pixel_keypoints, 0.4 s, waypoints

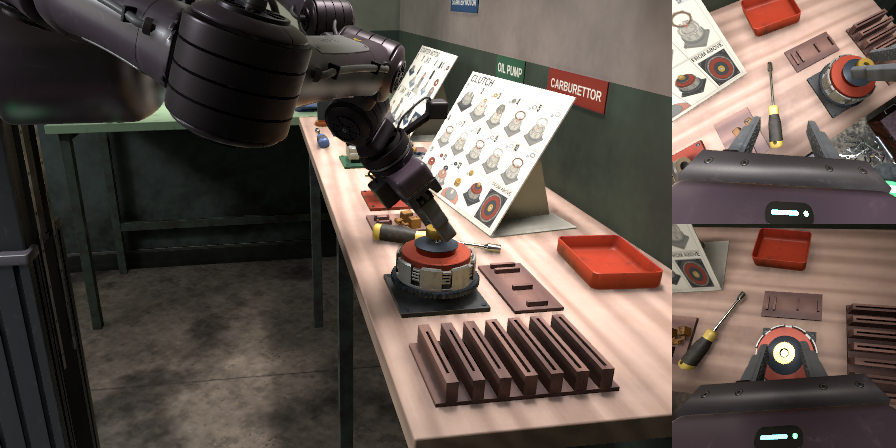R 144 1 854, 56 69 46, 30 34 -89, 44. L 98 -89 1024, 49 87 6, -47 32 -82, 66. Base. Camera 388, -1 -93 -36

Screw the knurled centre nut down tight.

R557405499590488499611510499 L522328500 B500500500
